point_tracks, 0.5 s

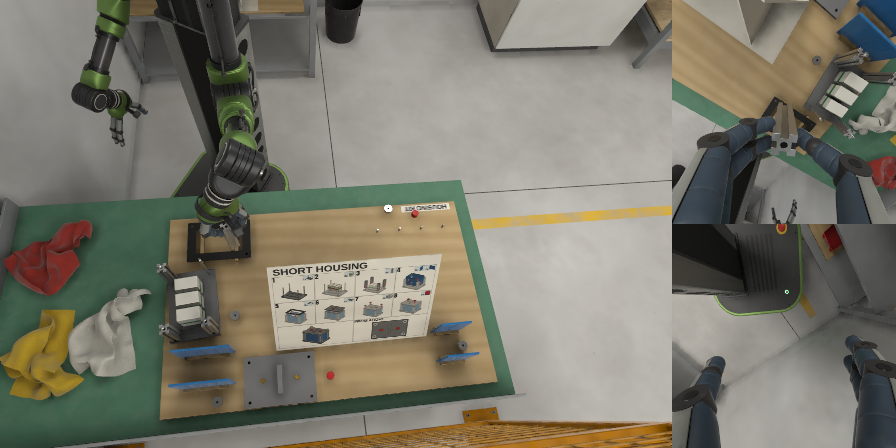R -720 -345 1517, -7 41 91, -41 82 -40, 126, tips 0 -75 146, 12 74 147, -12 74 147. L -253 11 1000, -5 41 91, -82 50 -27, 18, tips 0 18 145, 12 -18 146, -12 -18 146. Base. Camera 2075, 7 -41 -91
0: (117.5, 102.5, 1.408)
1: (143.2, 110.4, 1.546)
2: (118.2, 140.5, 1.488)
3: (0.000, -0.075, 0.146)
4: (0.012, 0.074, 0.147)
5: (-0.012, 0.074, 0.147)
10: (215.8, 204.6, 0.891)
11: (218.8, 231.8, 0.995)
12: (233.4, 223.5, 1.005)
13: (0.000, 0.018, 0.145)
14: (0.012, -0.018, 0.146)
15: (-0.012, -0.018, 0.146)
base: (0.000, 0.000, 0.000)

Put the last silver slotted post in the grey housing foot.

0: (117.5, 102.6, 1.408)
1: (143.1, 110.4, 1.546)
2: (118.1, 140.5, 1.488)
10: (172.1, 218.5, 0.896)
11: (182.2, 240.9, 1.004)
12: (192.5, 239.4, 1.007)
13: (0.000, 0.005, 0.141)
14: (0.012, -0.005, 0.141)
15: (-0.012, -0.006, 0.142)
